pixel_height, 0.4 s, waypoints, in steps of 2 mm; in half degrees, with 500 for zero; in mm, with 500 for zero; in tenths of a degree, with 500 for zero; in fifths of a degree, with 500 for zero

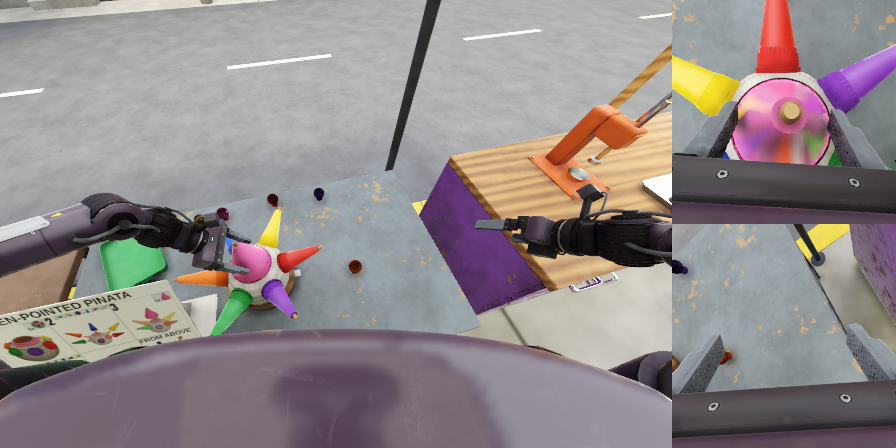R 399 469 278, -26 80 54, 92 37 -10, 110. L -250 563 259, 57 82 8, 14 0 -99, 80. Base. Head 0 57. Camera 1558, 0 84 54, 100 0 0

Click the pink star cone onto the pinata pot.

R499230544500500500500 L243253500499500501496 B500500500
